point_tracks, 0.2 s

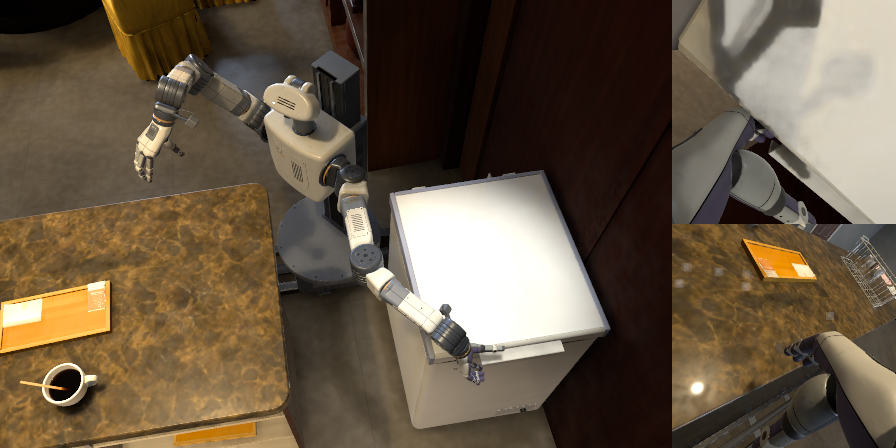R -479 -163 1700, 5 54 84, -69 63 -36, 96, tips 15 -12 123, 21 106 124, 4 106 125, -13 107 122, -28 104 102. L 434 384 1721, 93 18 32, 36 -67 -65, 96, tips 15 12 123, 21 -106 124, 4 -106 125, -13 -107 122, -28 -104 102. Base. Camera 2352, -5 -54 -84
0: (150.5, 136.4, 1.599)
1: (179.8, 152.3, 1.721)
2: (146.9, 177.0, 1.679)
3: (0.015, -0.012, 0.123)
4: (0.021, 0.106, 0.124)
5: (0.004, 0.106, 0.125)
6: (-0.013, 0.107, 0.122)
7: (-0.028, 0.104, 0.102)
10: (451.8, 353.9, 1.683)
11: (499.5, 347.7, 1.683)
12: (478.1, 369.2, 1.759)
13: (0.015, 0.012, 0.123)
14: (0.021, -0.106, 0.124)
15: (0.004, -0.106, 0.125)
16: (-0.013, -0.107, 0.122)
17: (-0.028, -0.104, 0.102)
base: (0.000, 0.000, 0.000)

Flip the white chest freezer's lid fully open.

0: (150.9, 135.4, 1.599)
1: (180.2, 151.5, 1.721)
2: (147.3, 176.1, 1.679)
10: (457.9, 349.4, 1.679)
11: (505.9, 343.7, 1.678)
12: (484.2, 365.3, 1.754)
